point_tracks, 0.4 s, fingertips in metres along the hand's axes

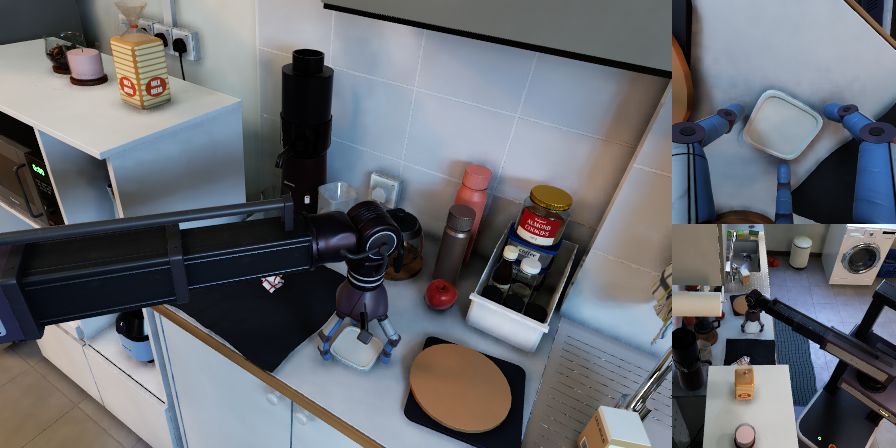R 36 211 817, -7 82 57, -86 -34 38, 99, tips 0 -57 147, 50 29 147, -50 29 147. Camera 657, 7 -82 -57
0: (362.1, 291.9, 0.748)
1: (384.9, 355.7, 0.794)
2: (327.0, 326.2, 0.840)
3 thumb: (0.000, -0.057, 0.147)
4 index: (0.050, 0.029, 0.147)
5 middle: (-0.050, 0.029, 0.147)

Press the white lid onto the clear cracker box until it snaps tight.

0: (361.8, 294.0, 0.751)
1: (384.8, 357.6, 0.796)
2: (326.7, 328.0, 0.843)
3 thumb: (0.000, -0.058, 0.147)
